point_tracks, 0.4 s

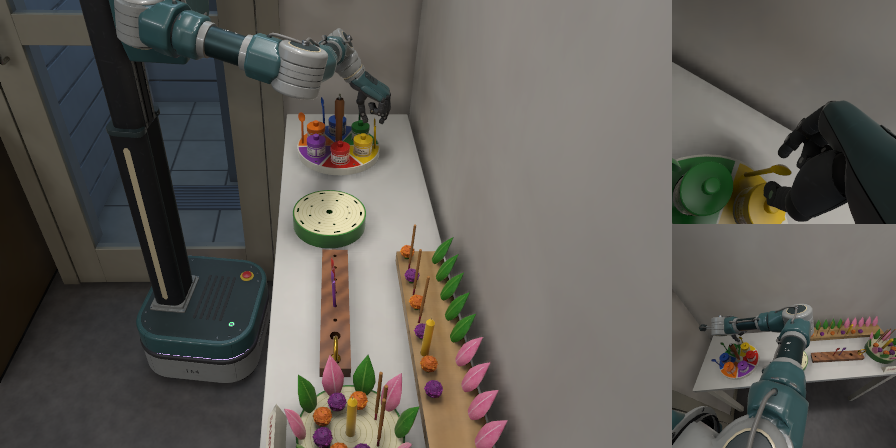R 101 -283 1472, -2 78 62, 100 7 -6, 15, tips 15 26 124, 15 69 125, 6 43 74, -10 40 66, -21 39 60. Base. Camera 841, 2 -77 -64
0: (375.5, 75.5, 1.397)
1: (366.1, 117.4, 1.473)
2: (379.2, 118.2, 1.471)
3: (0.015, 0.026, 0.124)
4: (0.015, 0.069, 0.125)
5: (0.006, 0.043, 0.074)
6: (-0.010, 0.040, 0.066)
7: (-0.021, 0.039, 0.060)
base: (0.000, 0.000, 0.000)

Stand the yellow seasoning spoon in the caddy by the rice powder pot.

0: (376.2, 75.8, 1.394)
1: (368.1, 117.9, 1.470)
2: (378.7, 118.5, 1.468)
3: (0.015, 0.030, 0.124)
4: (0.015, 0.064, 0.125)
5: (0.006, 0.044, 0.074)
